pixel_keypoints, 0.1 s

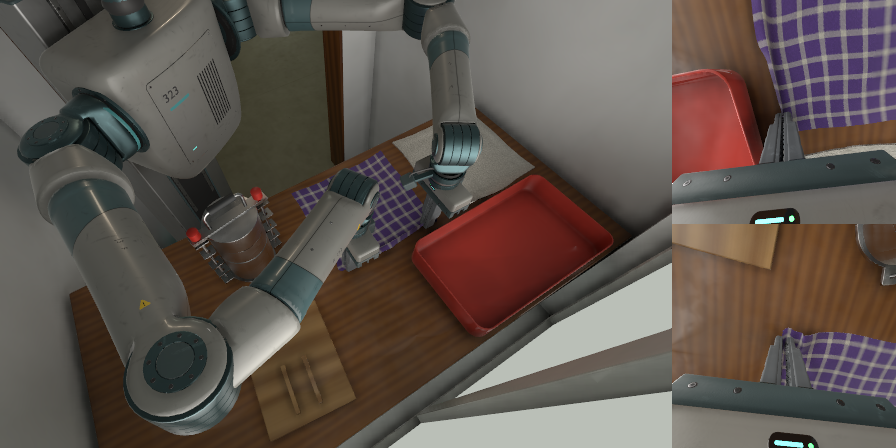R 30 87 780, 1 52 85, -49 -74 46, 7. L 220 -8 830, 3 51 86, -48 -75 46, 2. Base. Camera 1527, -3 -52 -86

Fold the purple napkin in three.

R513517508513561509509551505 L600450508585487509592500505
